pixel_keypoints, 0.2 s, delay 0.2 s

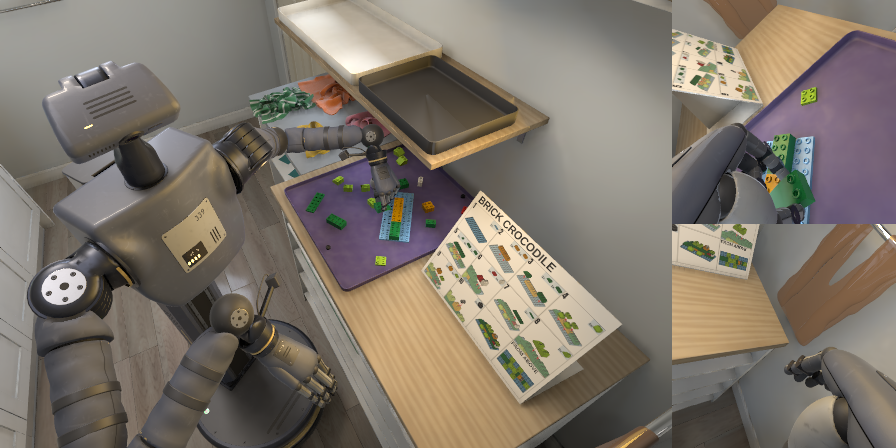R -61 301 777, 7 67 74, 92 25 -32, 96, tips 15 -12 123, 21 106 124, 4 106 125, -13 107 122, -28 104 102. L 145 -63 1262, 7 67 74, -35 -68 64, 14, tips 15 -26 124, 15 -66 125, 7 -45 62, -10 -42 56, -22 -42 51. Base. Camera 976, -7 -67 -74

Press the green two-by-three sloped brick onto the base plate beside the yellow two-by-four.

R460683500 L557411527552451520557455531t505461482i508538481m500500500r500500500l500500500
